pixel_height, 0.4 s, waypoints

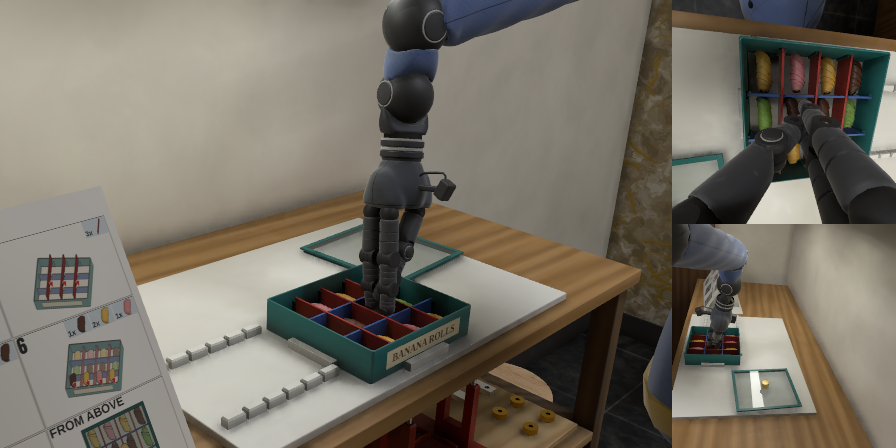R 106 469 1047, 0 97 -24, -71 -17 -69, 0, tips 0 26 174, 15 29 192, -15 25 191. Base. Camera 533, 2 34 94, 100 -5 0

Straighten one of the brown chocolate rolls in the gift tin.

R397271087509500509500t500518488i500487499m500491499 B500500500
